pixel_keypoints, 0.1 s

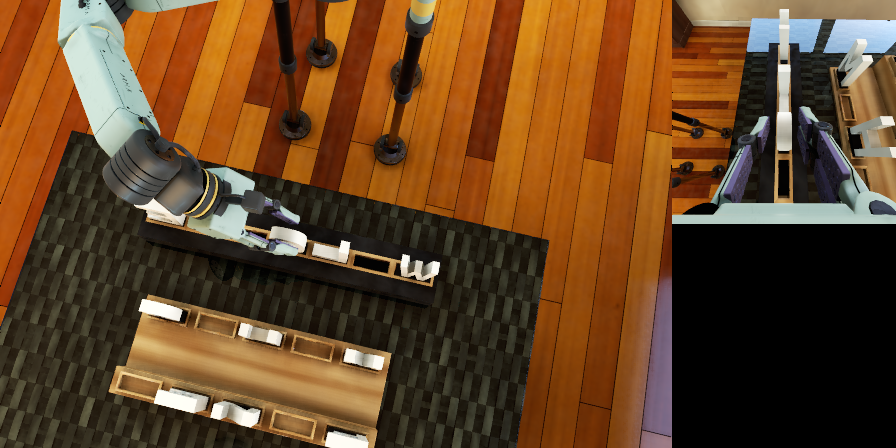R -78 12 906, 62 32 71, -23 95 -23, 36. Base. Camera 1745, 1 -24 -97

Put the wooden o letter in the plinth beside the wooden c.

R356461459426480463417531464 B500500500
